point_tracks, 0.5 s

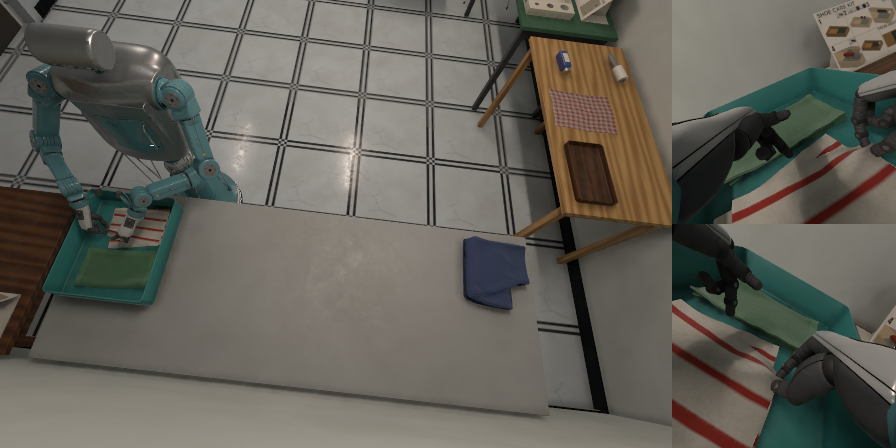R -1023 21 1403, 22 38 90, -10 92 -37, 0, tips 16 39 123, 17 56 124, 6 45 63. L -900 50 1361, -47 38 80, 15 -86 49, 0, tips 52 -87 90, 16 -54 126, 6 -44 75. Base. Camera 2195, 6 -38 -92
0: (79.2, 217.0, 1.295)
1: (105.6, 225.7, 1.407)
2: (104.0, 229.8, 1.400)
3: (0.016, 0.039, 0.123)
4: (0.017, 0.056, 0.124)
5: (0.006, 0.045, 0.063)
10: (124.6, 224.0, 1.266)
11: (127.4, 232.5, 1.366)
12: (125.2, 236.5, 1.356)
13: (0.052, -0.087, 0.090)
14: (0.016, -0.054, 0.126)
15: (0.006, -0.044, 0.075)
base: (0.000, 0.000, 0.000)

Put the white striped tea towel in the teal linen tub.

0: (77.3, 216.0, 1.285)
1: (104.0, 224.9, 1.397)
2: (102.4, 229.1, 1.389)
3: (0.016, 0.045, 0.121)
4: (0.018, 0.050, 0.122)
10: (124.7, 224.0, 1.266)
11: (127.4, 232.5, 1.366)
12: (125.2, 236.6, 1.356)
13: (0.031, -0.045, 0.079)
14: (0.012, -0.050, 0.124)
